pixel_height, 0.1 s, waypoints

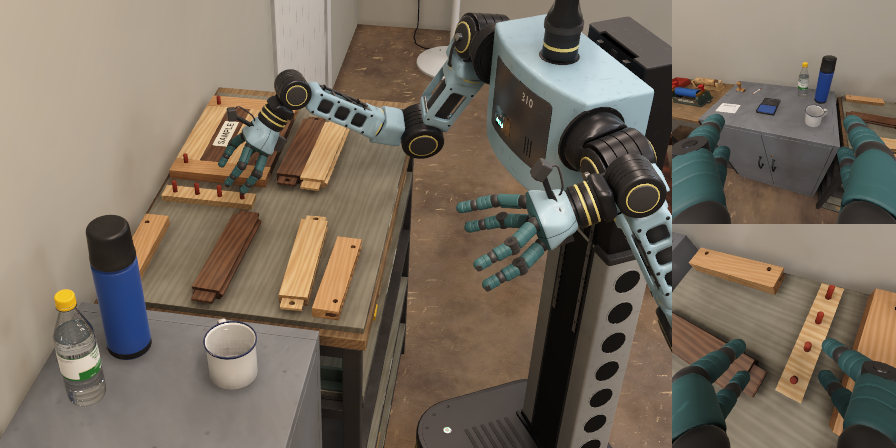R -225 1126 1665, -58 78 -25, -25 12 96, 73, tips 19 -45 131, 19 45 131, -19 45 131, -19 -45 131. L 187 815 1033, -92 38 -8, -7 4 100, 112, tips 19 66 131, 19 -66 131, -19 -66 131, -19 66 131. Base. Camera 1222, -1 60 80, 100 1 0

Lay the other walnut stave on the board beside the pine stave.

R226192095504458503501t500500500i500500500m500500500r500500500 L477243407 B500500500
